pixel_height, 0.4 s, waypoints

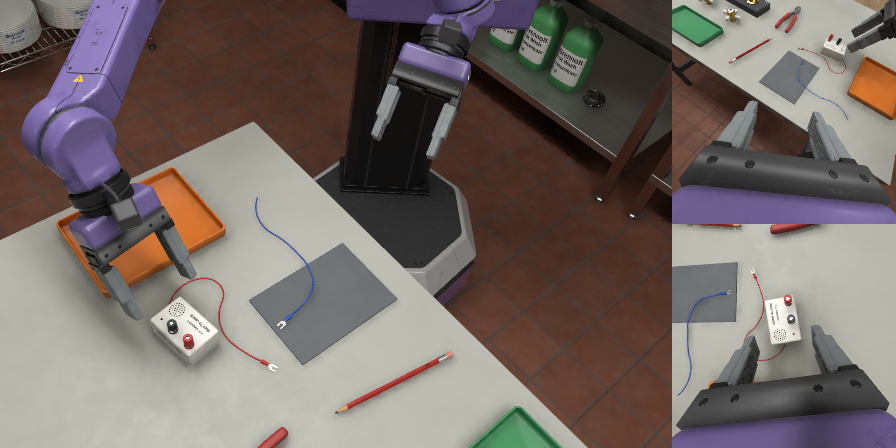R -167 686 440, 40 84 -36, -66 0 -75, 71. L 141 616 651, -33 62 -72, -91 1 42, 69. Camera 758, 6 78 63, 100 -7 0

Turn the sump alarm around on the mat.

R185326026501500502493 L411143140501500501500
